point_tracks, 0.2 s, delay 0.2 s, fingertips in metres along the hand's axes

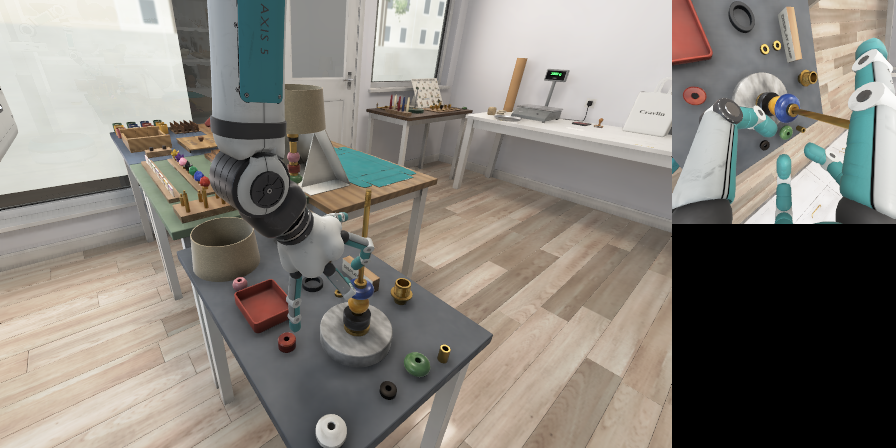R 6 85 543, 41 54 74, 83 12 -54, 40, tips 0 -26 132, 107 -35 135, 19 27 134, -15 21 132, -106 -34 135. Base. Camera 528, 4 -88 -48
0: (304.9, 237.3, 0.454)
1: (324.1, 269.0, 0.559)
2: (353.6, 276.2, 0.526)
3 thumb: (0.000, -0.026, 0.132)
4 index: (0.107, -0.035, 0.135)
5 middle: (0.019, 0.027, 0.134)
6 ring: (-0.015, 0.021, 0.132)
7 little: (-0.106, -0.034, 0.135)
base: (0.000, 0.000, 0.000)

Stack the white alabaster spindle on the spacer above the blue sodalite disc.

0: (304.2, 236.4, 0.452)
1: (323.9, 268.5, 0.557)
2: (352.7, 275.5, 0.525)
4 index: (0.112, -0.037, 0.129)
5 middle: (0.017, 0.024, 0.133)
7 little: (-0.113, -0.036, 0.129)
